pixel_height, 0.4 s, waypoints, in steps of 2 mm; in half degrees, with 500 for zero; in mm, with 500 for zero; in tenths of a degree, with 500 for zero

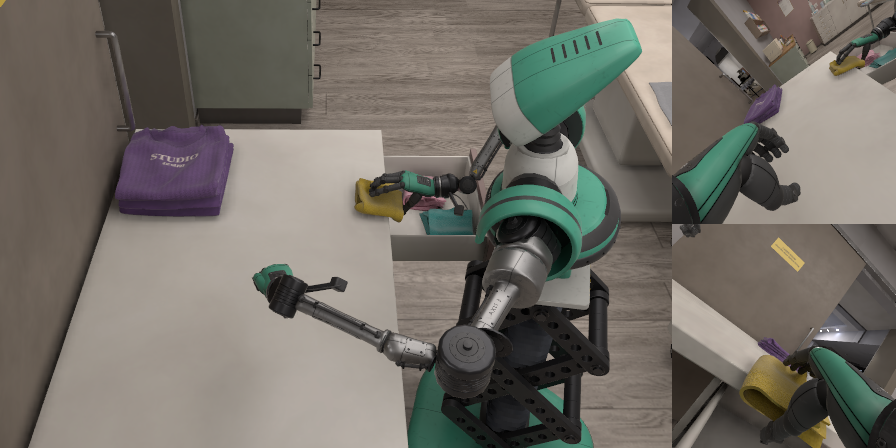R 148 1333 1571, -75 67 0, -67 -75 -1, 94, tips 15 -8 124, 21 101 125, 4 101 125, -13 102 122, -28 100 105. L -102 1163 1058, -6 98 21, 26 22 -94, 47, tips 15 -16 124, 21 -77 125, 4 -78 125, -13 -78 122, -28 -80 109. Base. Camera 2139, 1 67 74, 100 -1 0

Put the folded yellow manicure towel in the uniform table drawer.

R381199409500500500499t500500500i500500500m500500500r500500500l500502500 L282299488500500500501t500500500i500499500m500500500r500500500l500499501 B500500500
